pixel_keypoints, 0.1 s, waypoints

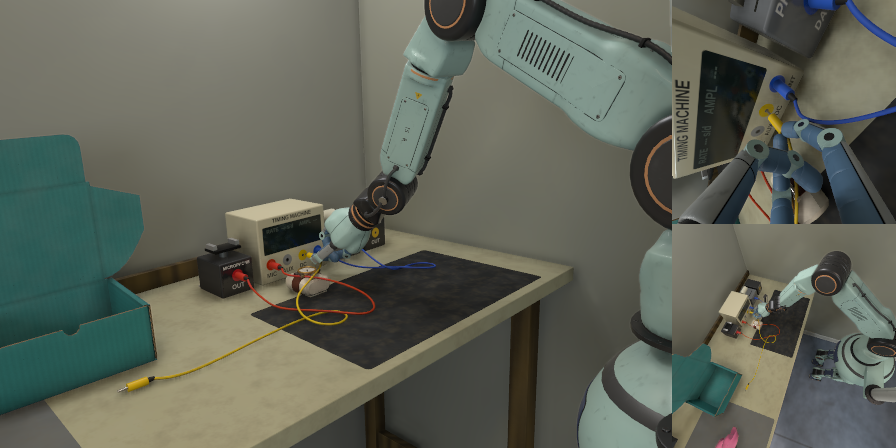R -34 67 1151, -54 52 66, 39 85 -34, 13, tips 0 27 99, 8 1 144, -9 0 145. Base. Camera 391, -5 -97 -24

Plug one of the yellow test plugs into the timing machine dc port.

R512503503478540502482552506t500500500i490498495m510498495 B500499500
